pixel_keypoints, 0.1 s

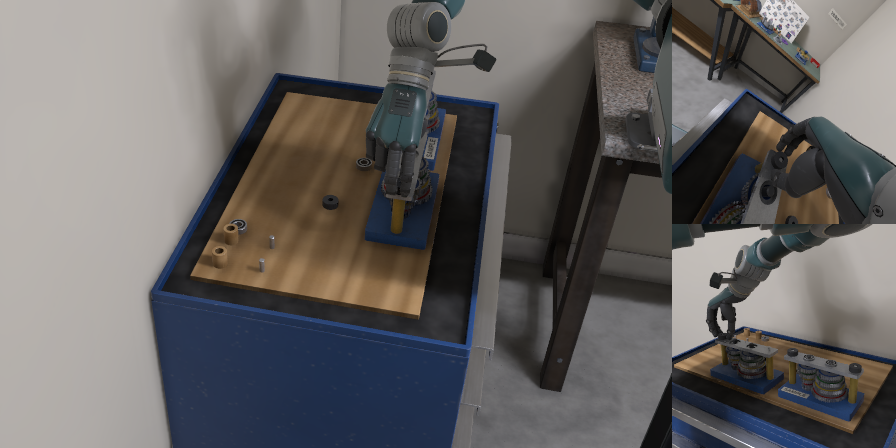R 98 -65 1221, -4 79 61, -27 58 -77, 28, tips 15 26 124, 24 68 125, 6 68 125, -10 41 62, -21 40 57. Base. Camera 831, 3 -78 -62

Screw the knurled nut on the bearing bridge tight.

R571328500563419502566449498t500500500i500500500m500500500r500500501l500500502 B500500500
